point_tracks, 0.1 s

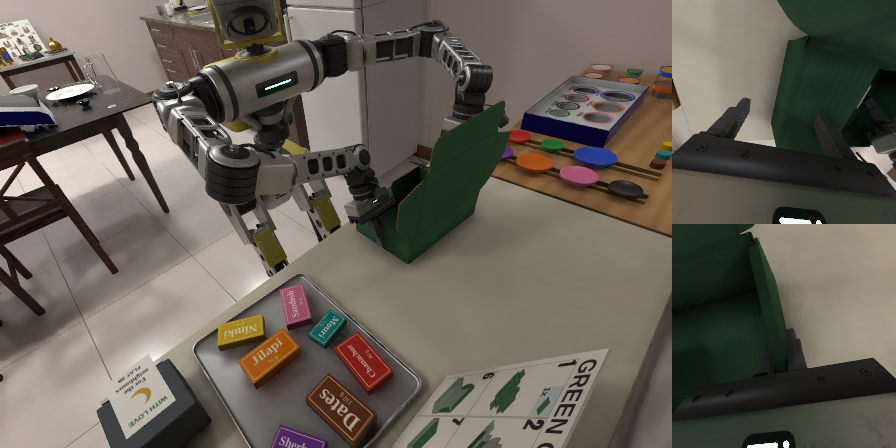R 115 39 845, 36 88 32, -77 47 -43, 10. L 305 -156 911, -8 85 52, -76 29 -58, 90. Base. Camera 604, -10 -76 -64
0: (365.9, 194.2, 0.806)
1: (386.7, 236.0, 0.851)
2: (378.0, 242.1, 0.838)
10: (464.3, 116.9, 0.849)
11: (439.4, 167.4, 0.880)
12: (463.5, 159.5, 0.943)
base: (0.000, 0.000, 0.000)

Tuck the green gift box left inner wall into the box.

0: (366.1, 195.8, 0.810)
1: (387.0, 237.5, 0.853)
2: (378.4, 243.5, 0.841)
10: (459.9, 124.9, 0.853)
11: (435.4, 174.9, 0.885)
12: (460.2, 166.2, 0.948)
